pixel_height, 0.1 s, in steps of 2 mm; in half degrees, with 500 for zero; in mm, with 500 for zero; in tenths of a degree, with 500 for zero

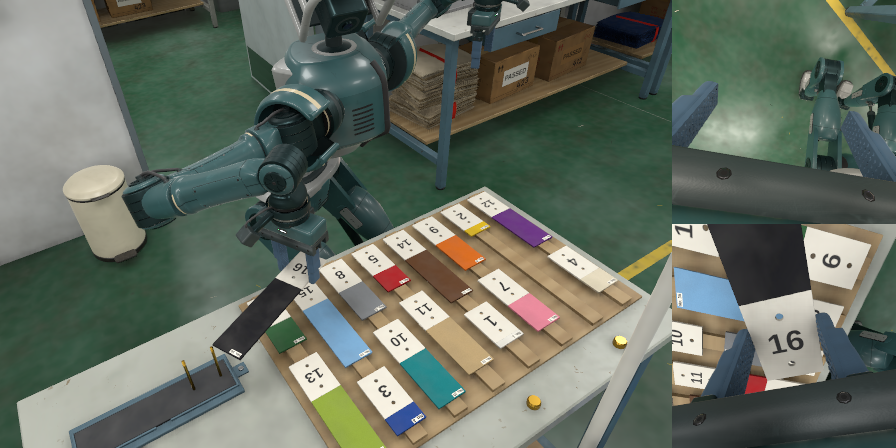R -103 636 653, 1 100 0, -85 0 53, 55. L 356 556 1356, 1 100 0, -47 1 -88, 110. Base. Camera 1570, -4 63 77, 100 6 0

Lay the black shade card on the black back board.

R260278467499517502490 L481054507
